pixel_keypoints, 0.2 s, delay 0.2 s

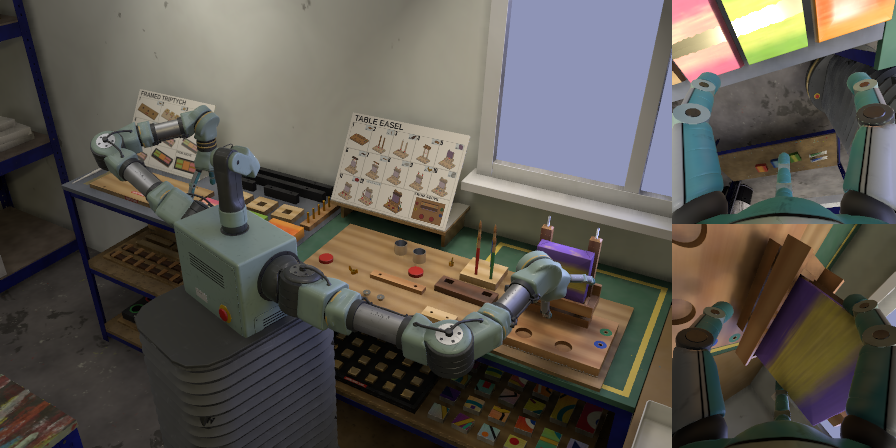R 543 155 1622, 45 21 87, 32 -95 6, 137, tips 0 -70 149, 70 35 146, -72 36 145. L -385 -100 2070, 3 87 50, 95 14 -30, 142, tips 0 82 147, 71 -41 147, -71 -41 147. Base. Camera 1131, -3 -86 -50

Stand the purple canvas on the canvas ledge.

R708586502709637503726555502t500500500i488498503m511498504 L373399500400456500355447500 B500500500
